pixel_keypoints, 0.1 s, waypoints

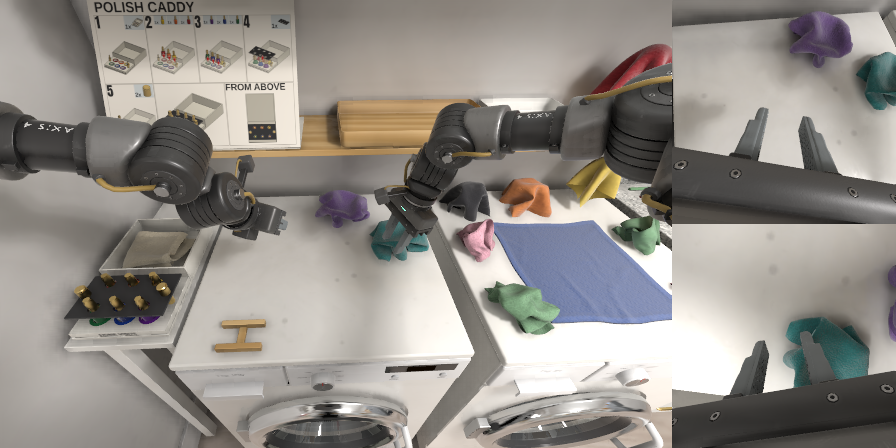R 136 41 666, -24 72 65, -45 -68 59, 37. L -135 -4 607, 20 14 97, 94 26 -23, 36. Base. Head -3 41. Camera 558, 0 -75 -66

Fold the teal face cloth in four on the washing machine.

R573465509561535512547514504 L414487494455502491435492494 B500500500 E505497
